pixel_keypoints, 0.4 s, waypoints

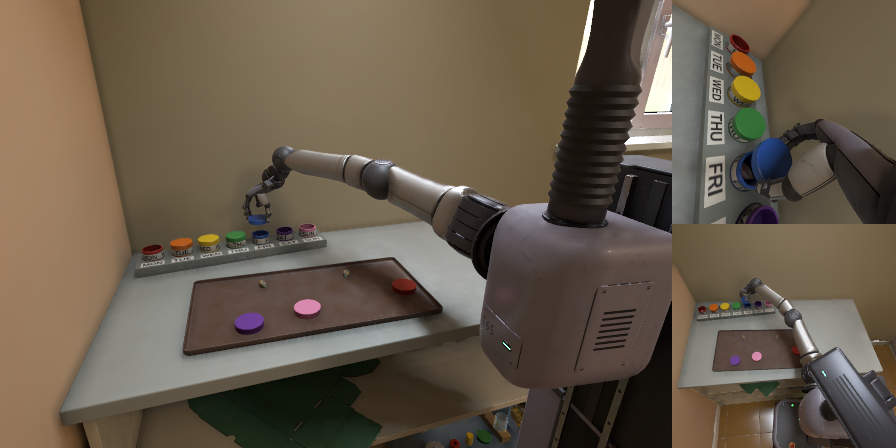R -227 -20 1089, 1 94 35, -89 -16 43, 52, tips 13 7 104, 20 72 105, 5 71 105, -9 36 47. Base. Camera 461, 0 -94 -35

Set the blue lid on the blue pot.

R421445513432507515416502509t501512499i499494500m500493499r500500500
